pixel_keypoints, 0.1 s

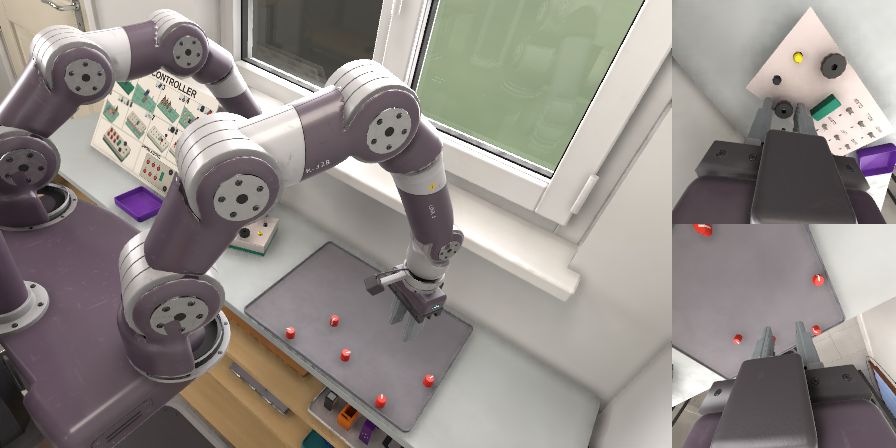R 125 189 825, -13 77 63, 49 60 -63, 32. L -201 -32 1122, -13 77 63, -93 12 -34, 32. Base. Camera 1507, 13 -77 -63

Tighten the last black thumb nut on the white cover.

R582584500 L421420500412485494428474506 B500500500
